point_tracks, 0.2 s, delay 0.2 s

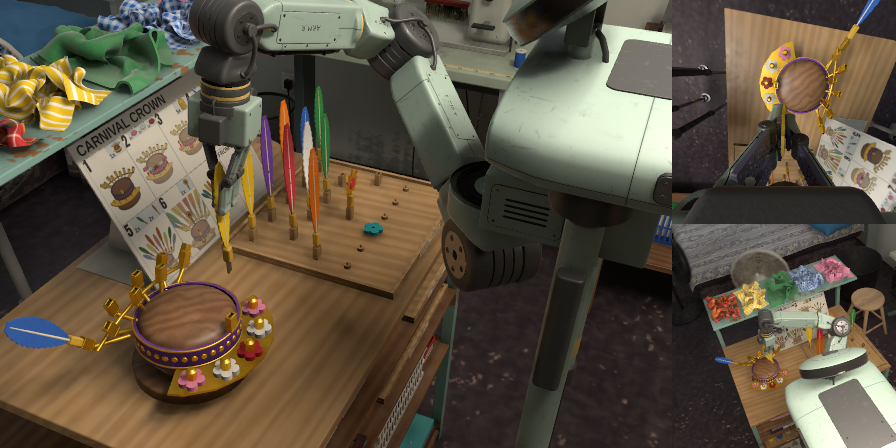R -156 -37 1060, -9 86 51, -95 -23 21, 1. Base. Camera 874, 1 -83 -56
0: (223.9, 116.0, 0.999)
1: (229.5, 198.0, 1.058)
2: (215.3, 194.6, 1.062)
base: (0.000, 0.000, 0.000)

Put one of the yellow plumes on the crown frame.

0: (139.5, 135.4, 0.959)
1: (154.3, 216.9, 1.023)
2: (141.2, 213.5, 1.028)
